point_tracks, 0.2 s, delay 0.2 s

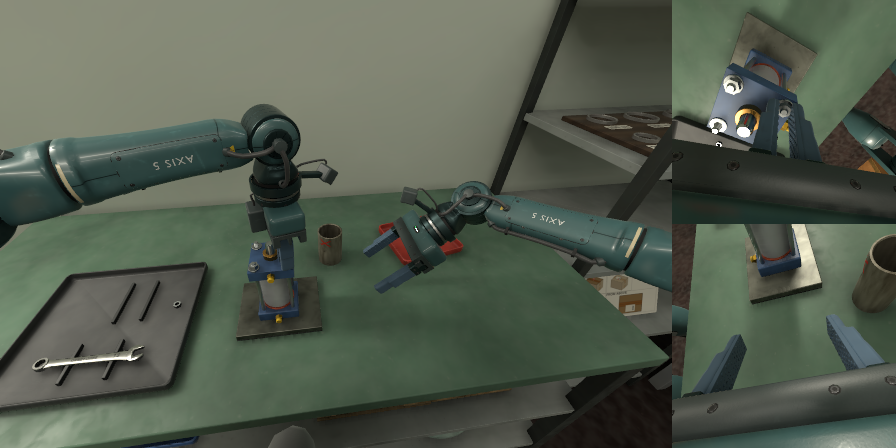R 78 84 558, -76 58 30, -13 -59 79, 85. L -84 57 479, -1 80 60, 38 56 -74, 12. Base. Camera 500, 0 -79 -61
0: (428.3, 231.5, 0.522)
1: (382.3, 287.6, 0.516)
2: (368.9, 248.5, 0.600)
10: (276.8, 195.5, 0.407)
11: (287.1, 263.8, 0.467)
12: (282.2, 251.3, 0.491)
base: (0.000, 0.000, 0.000)

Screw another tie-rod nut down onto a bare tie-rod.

0: (428.4, 231.5, 0.522)
1: (382.4, 287.6, 0.516)
2: (369.0, 248.5, 0.600)
10: (277.0, 195.6, 0.407)
11: (281.0, 260.9, 0.473)
12: (289.2, 254.0, 0.486)
